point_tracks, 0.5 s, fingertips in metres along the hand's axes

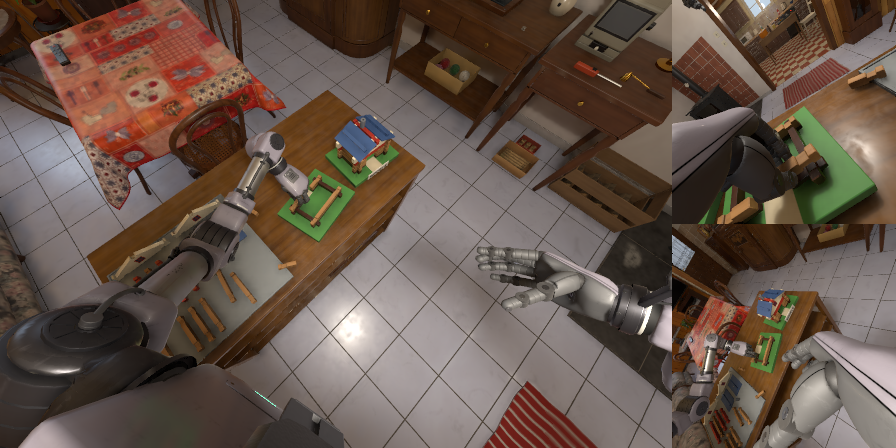R 270 89 405, -94 15 30, 18 -52 83, 96, tips 15 -12 123, 26 105 124, 5 106 125, -16 106 122, -40 102 103. L -135 -84 860, 6 40 91, -81 -51 28, 8, tips 15 -34 124, 21 -57 126, 5 -57 125, -12 -43 56, -28 -40 51. Base. Head 30 69. Camera 838, 0 -36 -93
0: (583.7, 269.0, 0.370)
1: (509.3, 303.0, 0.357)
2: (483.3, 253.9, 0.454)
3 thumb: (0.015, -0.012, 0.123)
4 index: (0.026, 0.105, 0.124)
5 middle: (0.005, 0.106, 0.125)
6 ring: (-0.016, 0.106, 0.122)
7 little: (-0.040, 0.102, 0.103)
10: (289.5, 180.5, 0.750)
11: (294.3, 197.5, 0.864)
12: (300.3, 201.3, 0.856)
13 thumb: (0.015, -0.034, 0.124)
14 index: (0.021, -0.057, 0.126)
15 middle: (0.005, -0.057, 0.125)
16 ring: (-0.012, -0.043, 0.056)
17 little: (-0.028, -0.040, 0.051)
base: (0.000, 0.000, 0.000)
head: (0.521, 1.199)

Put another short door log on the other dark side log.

0: (583.8, 269.2, 0.370)
1: (509.4, 303.2, 0.357)
2: (483.3, 254.1, 0.454)
10: (290.4, 182.5, 0.762)
11: (295.6, 199.6, 0.874)
12: (299.9, 202.3, 0.869)
13 thumb: (0.020, -0.062, 0.112)
14 index: (0.020, -0.042, 0.120)
15 middle: (0.005, -0.044, 0.119)
17 little: (-0.027, -0.040, 0.051)
